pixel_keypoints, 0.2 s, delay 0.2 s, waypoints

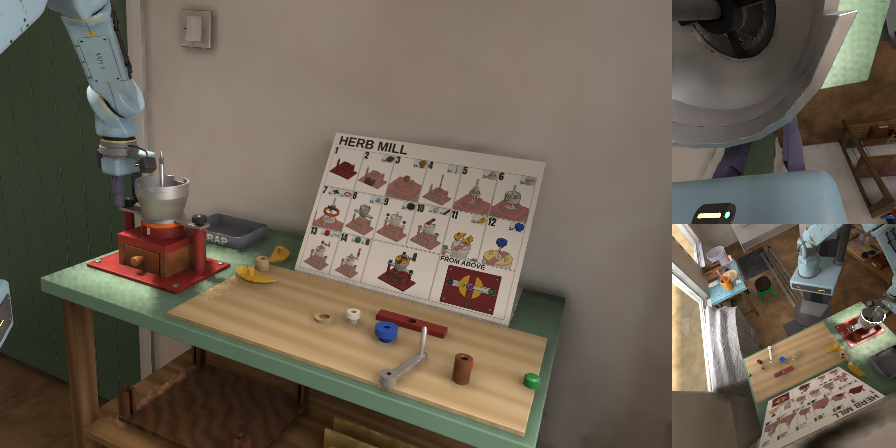R -417 -47 1064, -7 95 30, -43 24 -87, 33. Base. Camera 429, 7 -95 -30

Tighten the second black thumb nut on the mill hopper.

R283371500290460487282463514 B500500500
